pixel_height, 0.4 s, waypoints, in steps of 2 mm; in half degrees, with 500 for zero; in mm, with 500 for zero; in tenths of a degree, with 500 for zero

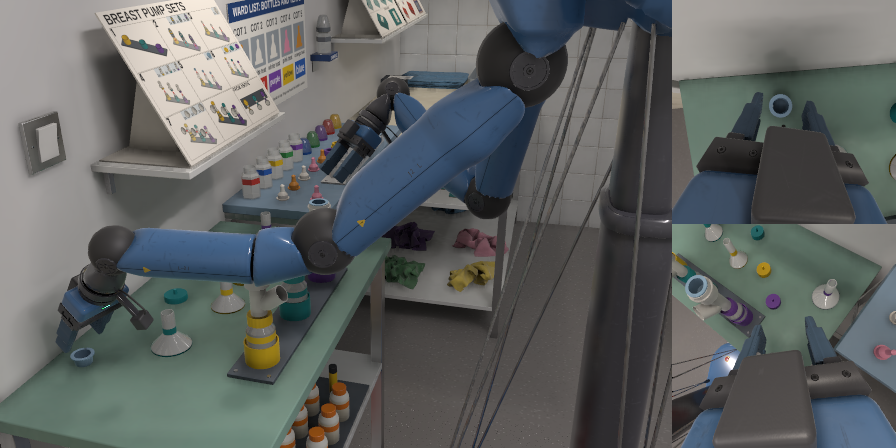R -18 479 1448, -63 71 -33, -46 0 89, 58. L -450 604 985, -47 83 30, 54 0 84, 58. Base. Camera 1485, -1 39 92, 100 2 0

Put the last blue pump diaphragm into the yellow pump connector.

R332171503 L079345426499501500476 B499501500
